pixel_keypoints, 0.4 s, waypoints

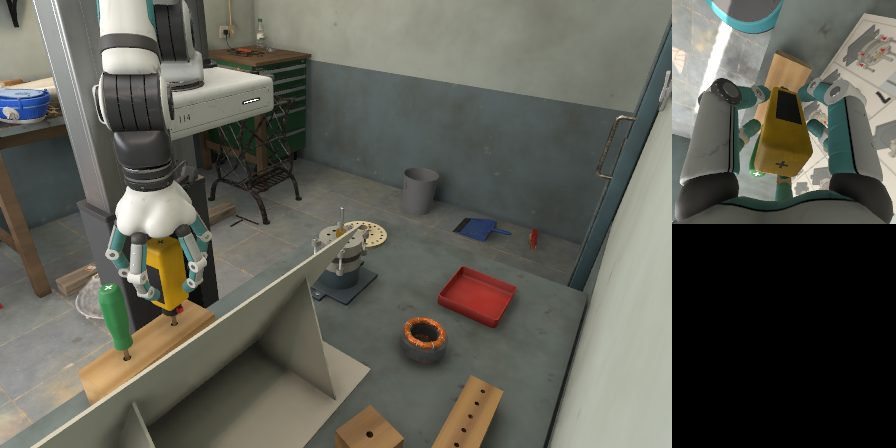R -250 74 631, -6 86 51, 45 47 -76, 64, tips 0 -40 147, 38 -13 147, 24 32 147, -23 32 147, -38 -13 146. Base. Camera 1408, 4 -87 -50

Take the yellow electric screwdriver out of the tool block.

R323497531332579517339618538t500506498i493503498m495494498r504494498l507502498 B500500500
